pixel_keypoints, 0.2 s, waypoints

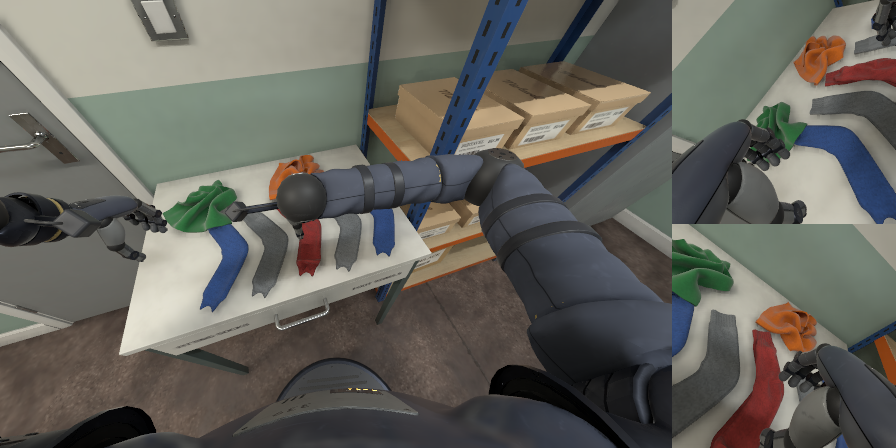R -93 -5 544, -2 58 81, -24 -79 56, 58, tips 15 10 124, 21 83 126, 4 83 125, -13 84 122, -28 86 109. L -365 33 438, 0 62 78, -7 78 -62, 50, tips 15 -14 125, 21 -79 126, 3 -79 125, -13 -80 122, -28 -82 109. Base. Head -5 52. Camera 1358, 0 -62 -79

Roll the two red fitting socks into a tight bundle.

R456466510463532512462497505t500500501i500500500m500500500r500500500l500500500 L263458500304545505322504496t500501500i500500500m500500500r500500500l500500500 B500500500 E500500
